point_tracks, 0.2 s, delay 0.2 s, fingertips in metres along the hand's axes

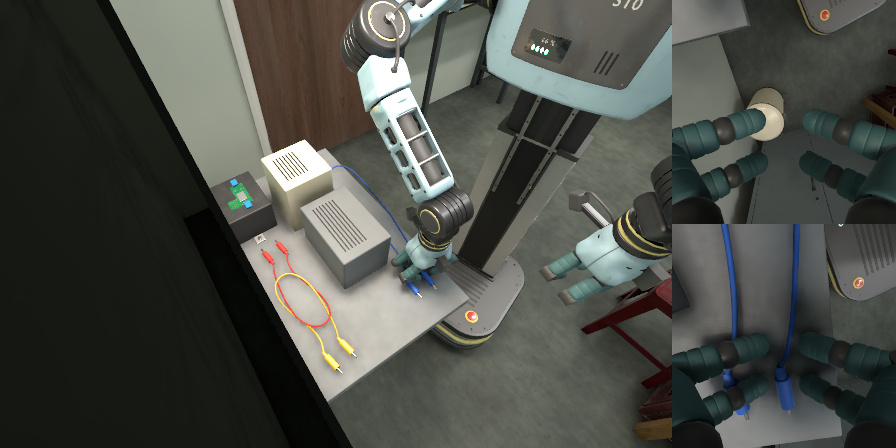R 186 101 741, 2 55 84, 93 -32 18, 18, tips 19 -17 109, 19 17 109, -19 19 111, -19 -20 111. L 357 91 503, 3 55 83, 94 -30 17, 23, tips 19 19 109, 19 -20 109, -19 -20 109, -19 19 109. Base. Camera 662, -4 -59 -81
0: (431.0, 241.7, 0.641)
1: (411.5, 271.9, 0.738)
2: (426.7, 266.0, 0.745)
3 thumb: (0.019, -0.017, 0.109)
4 index: (0.019, 0.017, 0.109)
5 middle: (-0.019, 0.019, 0.111)
6 ring: (-0.019, -0.020, 0.111)
10: (629.5, 243.5, 0.403)
11: (584.7, 278.8, 0.507)
12: (561.3, 288.4, 0.500)
13 thumb: (0.019, 0.019, 0.109)
14 index: (0.019, -0.020, 0.109)
15 middle: (-0.019, -0.020, 0.109)
16 ring: (-0.019, 0.019, 0.109)
base: (0.000, 0.000, 0.000)

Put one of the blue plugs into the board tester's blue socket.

0: (430.6, 243.7, 0.646)
1: (411.2, 273.4, 0.743)
2: (426.3, 267.6, 0.750)
5 middle: (-0.019, 0.018, 0.110)
6 ring: (-0.019, -0.018, 0.110)
10: (629.5, 243.2, 0.403)
11: (584.8, 278.6, 0.507)
12: (561.3, 288.2, 0.500)
16 ring: (-0.019, 0.020, 0.109)
